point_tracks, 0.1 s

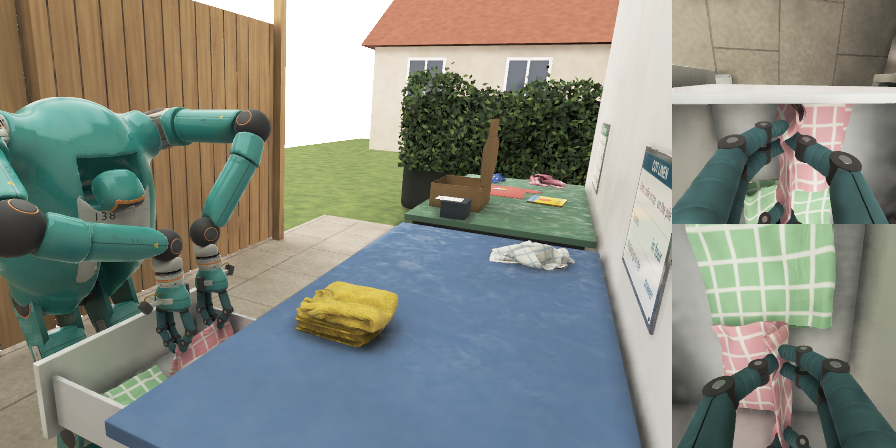R -358 275 1039, 5 98 21, -89 -5 45, 0, tips 0 -13 145, 12 2 145, -12 2 147. L -299 248 1148, 7 97 21, 88 4 -47, 0, tips 0 9 145, 12 -3 146, -12 -3 146. Base. Camera 1290, 4 -97 -26
0: (171.2, 293.8, 1.014)
1: (181.1, 344.2, 1.035)
2: (174.6, 342.8, 1.044)
3: (0.000, -0.013, 0.145)
4: (0.012, 0.002, 0.145)
5: (-0.012, 0.002, 0.147)
10: (210.1, 276.3, 1.122)
11: (219.2, 322.1, 1.143)
12: (213.2, 321.0, 1.153)
13: (0.000, 0.009, 0.145)
14: (0.012, -0.003, 0.146)
15: (-0.012, -0.003, 0.146)
base: (0.000, 0.000, 0.000)

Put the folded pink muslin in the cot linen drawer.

0: (168.7, 300.2, 1.022)
1: (177.3, 349.9, 1.044)
2: (170.7, 348.1, 1.053)
3: (0.000, 0.011, 0.133)
4: (0.012, -0.014, 0.136)
5: (-0.012, -0.017, 0.136)
10: (207.6, 282.0, 1.131)
11: (215.5, 327.2, 1.154)
12: (209.5, 325.8, 1.163)
13: (0.000, -0.013, 0.132)
14: (0.012, 0.014, 0.136)
15: (-0.012, 0.014, 0.137)
